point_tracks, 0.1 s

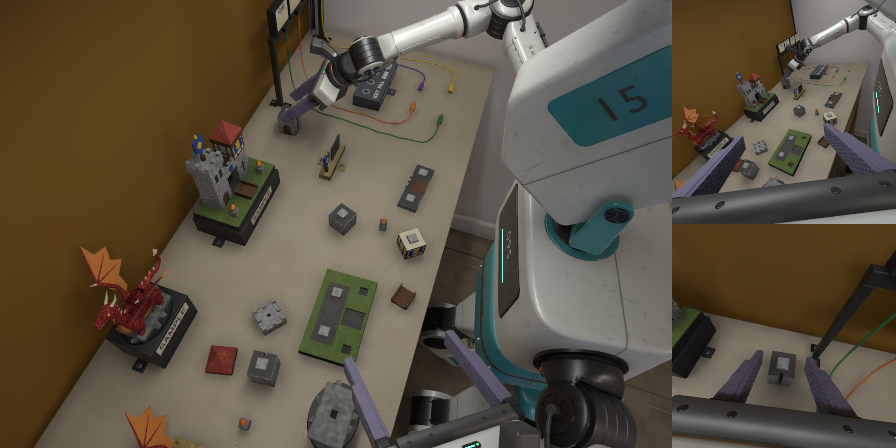R -111 -291 1129, -67 22 71, 27 -81 51, 68. L 85 167 576, -30 -44 84, 95 -18 24, 128. Base. Camera 1715, 0 -54 -84
0: (321.7, 83.9, 1.044)
1: (284.1, 117.6, 1.106)
2: (295.6, 93.2, 1.152)
10: (451.6, 434.8, 0.475)
11: (454.6, 341.0, 0.595)
12: (346.8, 370.8, 0.558)
base: (0.000, 0.000, 0.000)

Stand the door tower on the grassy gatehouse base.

0: (318.8, 91.4, 1.065)
1: (282.2, 124.1, 1.127)
2: (293.7, 99.9, 1.173)
10: (451.4, 434.8, 0.475)
11: (454.4, 341.0, 0.595)
12: (346.6, 370.8, 0.558)
